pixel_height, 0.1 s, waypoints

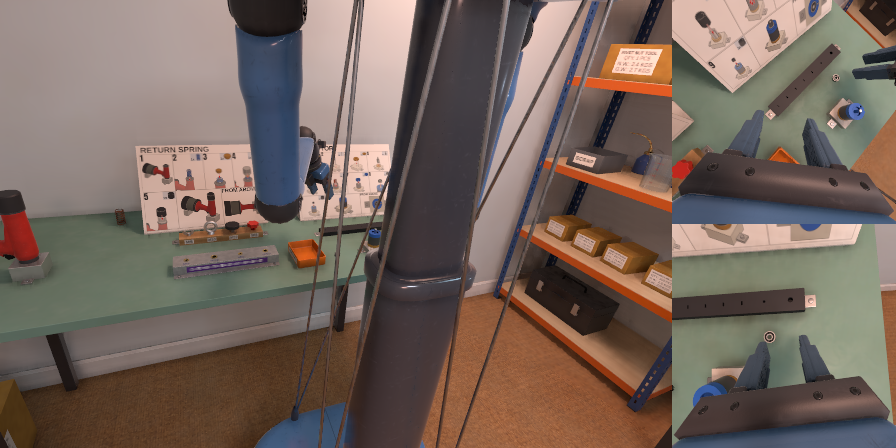R 249 533 1159, -22 88 42, 88 -1 48, 42. L -14 422 1111, 29 86 43, 83 -1 -56, 56. Base. Camera 603, 3 43 90, 100 -8 0

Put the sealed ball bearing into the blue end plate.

R382226045500493500500 L298182200499486502500 B500500500
